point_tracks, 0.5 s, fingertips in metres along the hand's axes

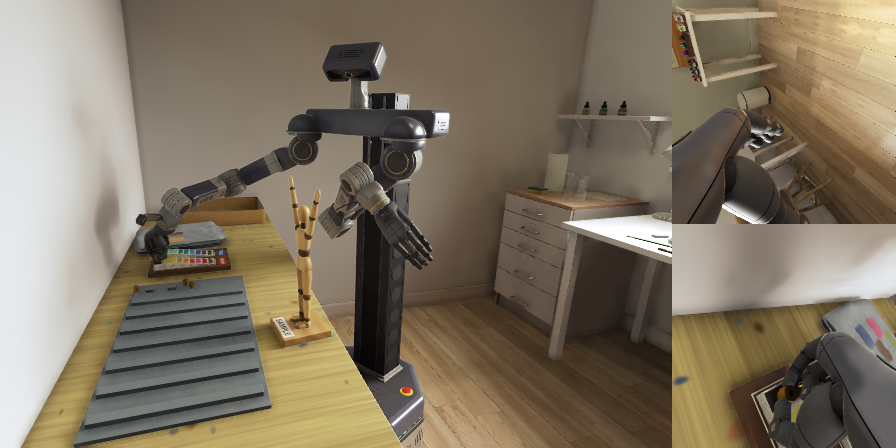R -585 118 1330, -1 96 27, -82 -16 55, 4, tips 16 33 106, 18 60 108, 7 44 64, -10 42 57, -22 41 52. L 200 68 1051, 69 55 47, -14 -54 83, 96, tips 15 12 123, 21 -106 124, 4 -106 125, -13 -107 122, -28 -104 102. Base. Camera 533, 1 -96 -27
0: (152.5, 223.7, 1.297)
1: (158.7, 259.7, 1.323)
2: (154.5, 258.1, 1.336)
3 thumb: (0.016, 0.033, 0.106)
4 index: (0.018, 0.060, 0.108)
5 middle: (0.007, 0.044, 0.064)
6 ring: (-0.010, 0.042, 0.057)
7 little: (-0.022, 0.041, 0.052)
10: (383.0, 223.6, 0.994)
11: (405.8, 236.5, 1.099)
12: (419.2, 263.0, 1.002)
13 thumb: (0.015, 0.012, 0.123)
14 index: (0.021, -0.106, 0.124)
15 middle: (0.004, -0.106, 0.125)
16 ring: (-0.013, -0.107, 0.122)
17 little: (-0.028, -0.104, 0.102)
base: (0.000, 0.000, 0.000)

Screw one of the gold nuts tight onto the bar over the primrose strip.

0: (152.6, 223.8, 1.299)
1: (161.5, 258.4, 1.337)
2: (152.0, 259.5, 1.327)
3 thumb: (0.018, 0.030, 0.106)
4 index: (0.018, 0.063, 0.108)
5 middle: (0.007, 0.043, 0.070)
6 ring: (-0.010, 0.041, 0.059)
7 little: (-0.021, 0.038, 0.055)
10: (383.1, 223.4, 0.994)
11: (405.9, 236.3, 1.099)
12: (419.3, 262.8, 1.003)
